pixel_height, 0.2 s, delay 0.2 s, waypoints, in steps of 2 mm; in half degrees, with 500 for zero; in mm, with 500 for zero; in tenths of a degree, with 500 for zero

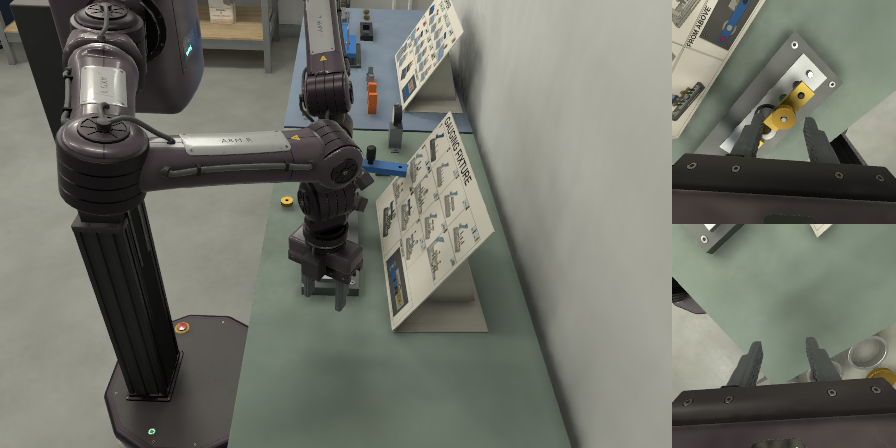R -1 708 666, 0 100 0, 86 0 -51, 50. L 12 759 930, 0 100 0, -81 0 -59, 46. Base. Camera 1754, 2 64 77, 100 -3 0

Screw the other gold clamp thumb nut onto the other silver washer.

R324294524501500500500 L327203518499478499500 B500500500
